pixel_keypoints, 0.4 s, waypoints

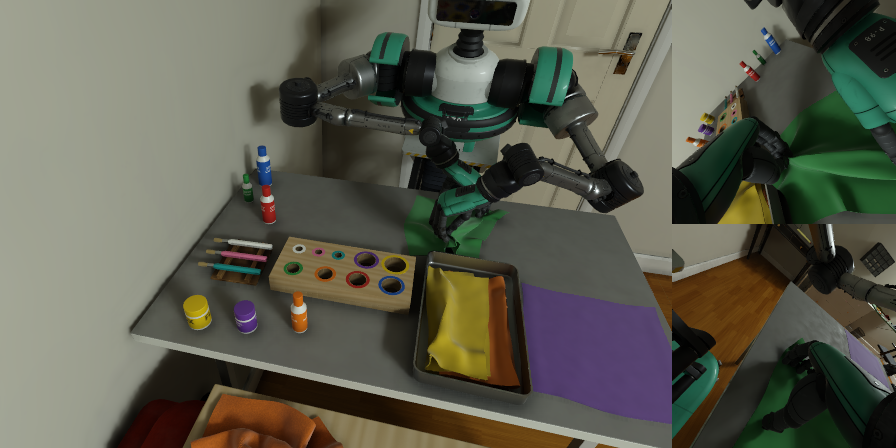R 321 -48 1068, -1 79 61, 96 19 -23, 83, tips 15 -3 124, 21 92 125, 3 97 125, -13 90 122, -28 91 109. L 251 15 928, -1 79 61, 96 19 -23, 0, tips 12 -48 121, 20 -55 126, 4 -57 126, -13 -49 121, -28 -51 110. Base. Camera 630, 1 -79 -61

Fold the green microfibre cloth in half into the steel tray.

R633409500614467495632473507t502546495i500476499m501486500r500497500l500498500 L621441500t507473484i499521490m501512494r500500500l500500500 B500500500
